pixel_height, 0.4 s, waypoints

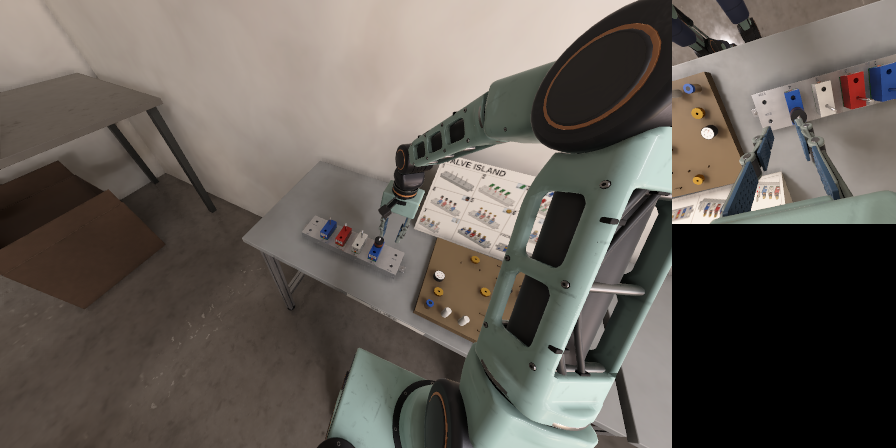R 178 572 439, 0 100 0, -88 0 48, 40. Base. Head 24 50. Camera 693, 0 77 64, 100 0 0

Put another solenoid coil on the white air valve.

R437246123500500500500 B500500500
